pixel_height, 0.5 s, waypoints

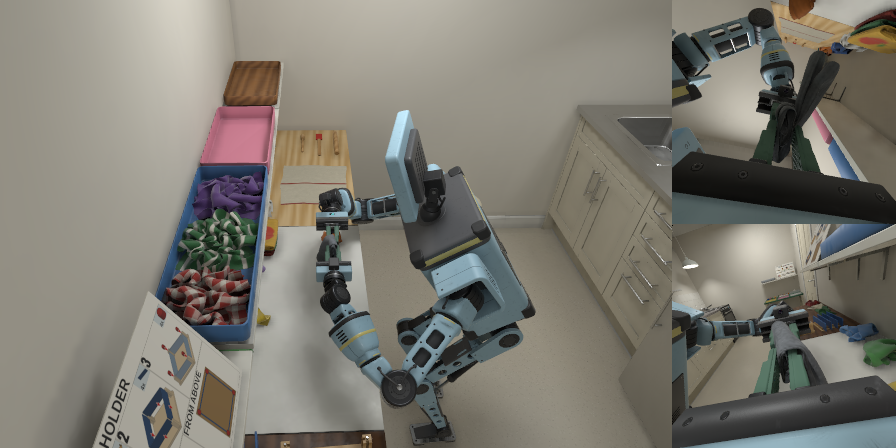R 8 1065 1253, 4 11 -99, -100 1 -4, 13. L 7 1069 1214, -4 -7 100, -100 1 -4, 22. Base. Camera 1348, 1 62 78, 100 -2 0

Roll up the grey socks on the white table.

R332240283500500500498 L332249279500500500497 B500500500
